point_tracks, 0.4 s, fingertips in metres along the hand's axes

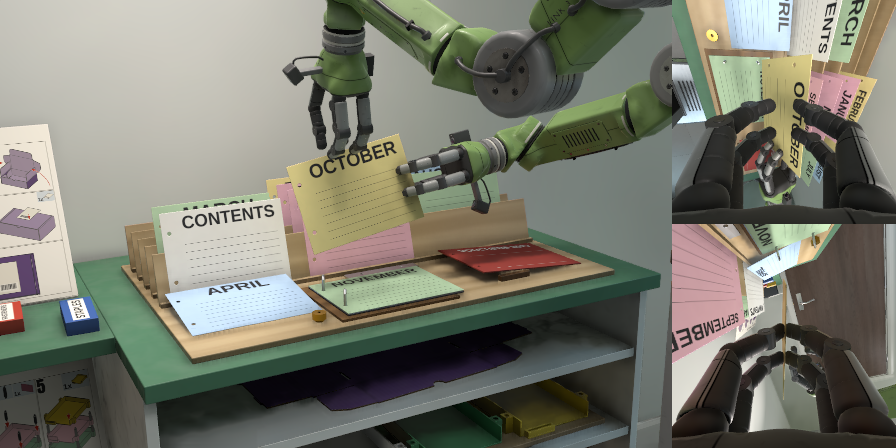R 112 -70 1298, -89 27 -37, 38 -3 -92, 0, tips 18 -3 145, 18 7 146, -18 5 146, -18 -5 146. L 3 -120 1213, -4 85 53, -46 -49 74, 18, tips 19 17 147, 18 -17 146, -18 -17 146, -18 17 146. Base. Camera 1257, -3 -97 -25
0: (466.2, 161.4, 1.343)
1: (401.7, 180.2, 1.308)
2: (407.4, 179.1, 1.289)
3 thumb: (0.018, -0.003, 0.145)
4 index: (0.018, 0.007, 0.146)
5 middle: (-0.018, 0.005, 0.146)
6 ring: (-0.018, -0.005, 0.146)
10: (341.0, 66.7, 1.150)
11: (331.4, 137.6, 1.227)
12: (343.1, 148.0, 1.199)
13 thumb: (0.019, 0.017, 0.147)
14 index: (0.018, -0.017, 0.146)
15 middle: (-0.018, -0.017, 0.146)
16 ring: (-0.018, 0.017, 0.146)
base: (0.000, 0.000, 0.000)

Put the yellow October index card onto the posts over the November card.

0: (465.9, 162.1, 1.344)
1: (403.4, 184.6, 1.305)
2: (405.2, 175.4, 1.291)
3 thumb: (0.018, 0.026, 0.123)
4 index: (0.018, -0.035, 0.111)
5 middle: (-0.018, -0.039, 0.110)
6 ring: (-0.018, 0.037, 0.111)
10: (333.9, 66.7, 1.142)
11: (328.2, 135.6, 1.225)
12: (339.8, 146.7, 1.197)
14 index: (0.018, -0.016, 0.147)
15 middle: (-0.018, -0.016, 0.147)
16 ring: (-0.018, 0.016, 0.146)
